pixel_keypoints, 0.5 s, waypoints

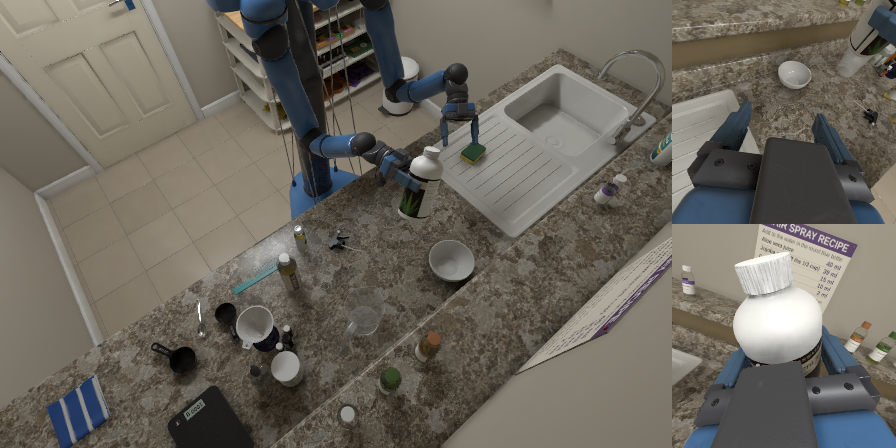R 248 -118 1055, 73 56 -40, -63 31 -71, 89. L 413 -274 1245, 6 100 -2, -100 6 1, 88. Base. Camera 1215, -4 -52 -86

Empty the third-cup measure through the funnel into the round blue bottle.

R553405499594430496578442502 L620323499 B500620501
